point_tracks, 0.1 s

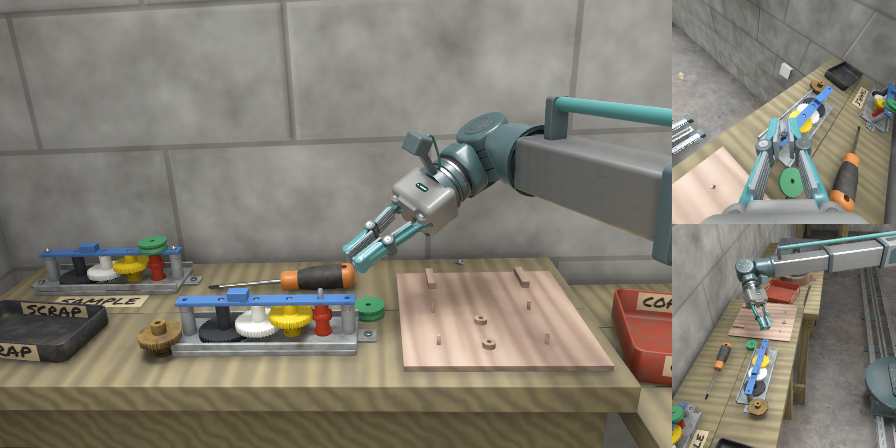R 30 37 675, -76 61 -22, -59 -51 63, 9. Base. Camera 381, -5 -94 -35
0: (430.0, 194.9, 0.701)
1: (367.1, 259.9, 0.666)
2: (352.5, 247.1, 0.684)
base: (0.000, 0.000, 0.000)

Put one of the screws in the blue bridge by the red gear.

0: (424.2, 220.6, 0.721)
1: (356.0, 272.9, 0.676)
2: (345.2, 264.5, 0.697)
